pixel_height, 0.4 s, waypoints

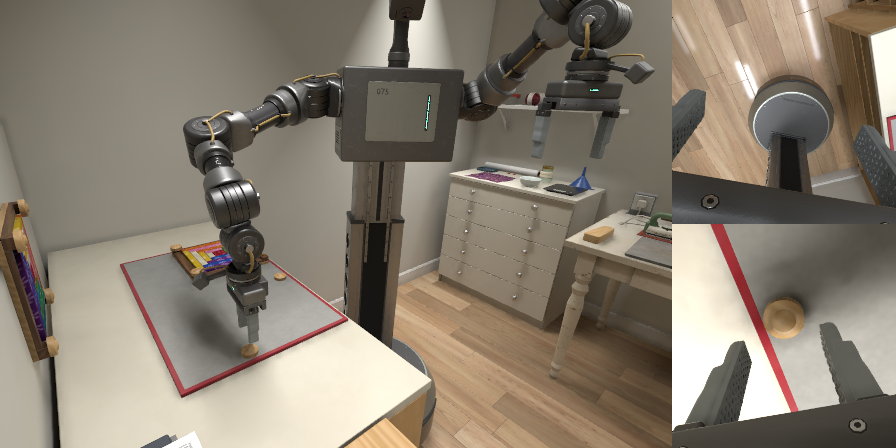R -179 488 647, 0 100 0, -55 0 84, 52. L 432 93 665, 0 100 0, -99 0 -12, 110. Base. Camera 562, 1 35 94, 100 -3 0

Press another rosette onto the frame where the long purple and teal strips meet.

R248343033 L567151469 B500500500
